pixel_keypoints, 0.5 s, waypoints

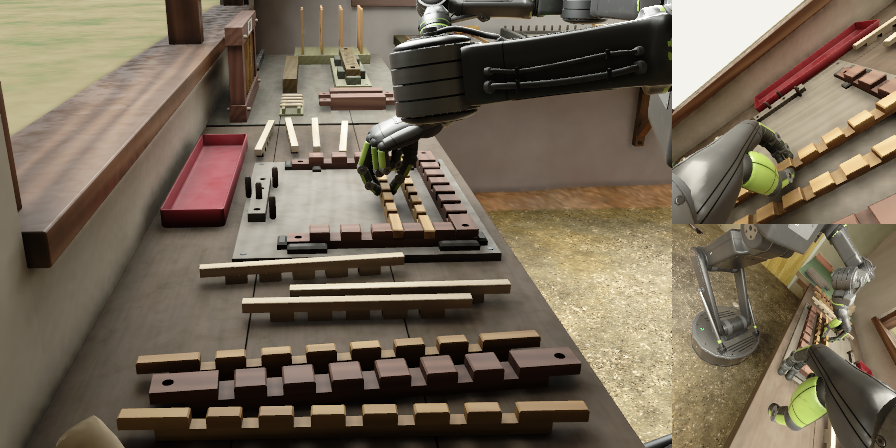R 215 -230 1414, 1 93 36, 5 36 -93, 43, tips 15 18 124, 24 75 125, 7 76 125, -10 40 66, -21 39 59. L 77 -61 1130, -11 90 42, 99 8 8, 8, tips 14 -35 124, 23 -58 125, 6 -59 125, -10 -43 56, -22 -42 52. Base. Camera 378, -1 -93 -36

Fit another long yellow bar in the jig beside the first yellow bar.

R610232500605320502611331498t500500500m500500500r500500500l500500500 L559347506553456505542455506t504473488i498514494m499514494r500499500l501501500 B500500500
